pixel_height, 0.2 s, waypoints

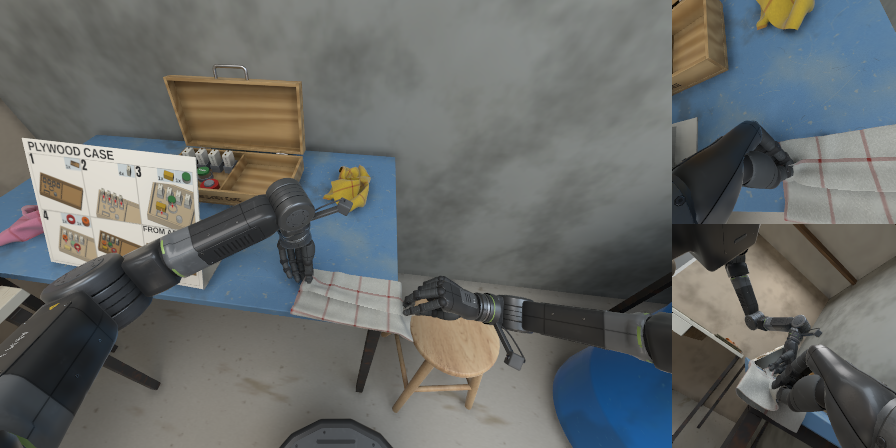R 162 555 270, -86 50 12, -50 -87 7, 0, tips 15 41 125, 25 49 125, 5 49 126, -10 42 56, -22 42 51. L -64 533 341, 13 87 -48, 23 -50 -84, 0, tips 14 -40 125, 20 -49 125, 3 -47 126, -12 -47 122, -28 -49 109. Base. Head 0 42. Camera 560, 0 72 69, 100 0 0

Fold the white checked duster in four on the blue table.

R409303007t503522490i496490496m501490494r500501500l500500500 L308273026t504477491i500513496m501507496r500500500l500500500 B500500500 E500500
